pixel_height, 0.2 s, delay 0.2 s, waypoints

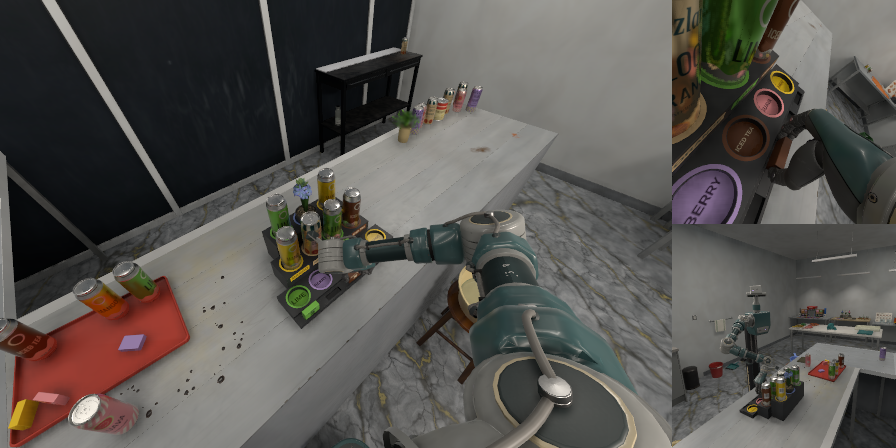R 56 679 444, -1 100 1, 72 0 69, 45, tips 15 14 124, 24 74 126, 7 74 126, -10 43 56, -22 42 51. Base. Head -28 46. Camera 717, 0 72 69, 100 0 0

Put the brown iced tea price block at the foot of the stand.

R354271039500500501506t500497500i500503500m500503500r500500500l501499501 B500500500 E499500
